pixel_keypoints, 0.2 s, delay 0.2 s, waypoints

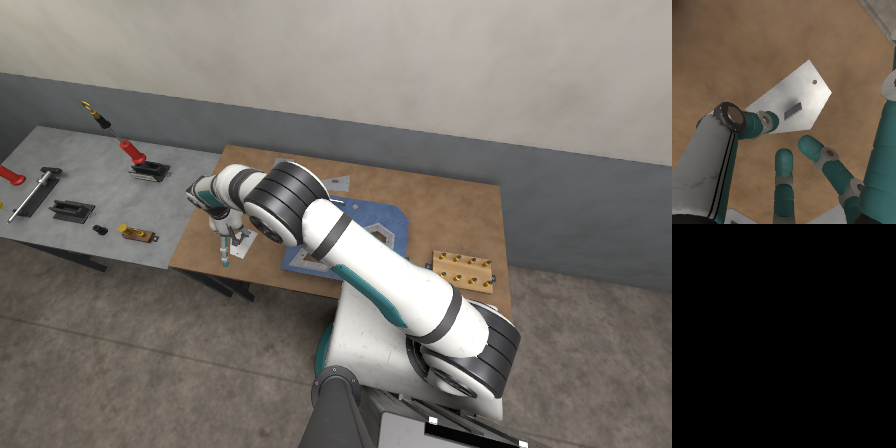R -340 30 917, 0 44 90, -91 -37 18, 28, tips 0 -21 146, 113 -37 129, 13 18 146, -13 18 146, -113 -37 129. Base. Camera 922, 0 -44 -90

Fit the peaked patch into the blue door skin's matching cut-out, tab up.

R389496540408523535394514536t500500500i500500500m500500500r499502499l500500500
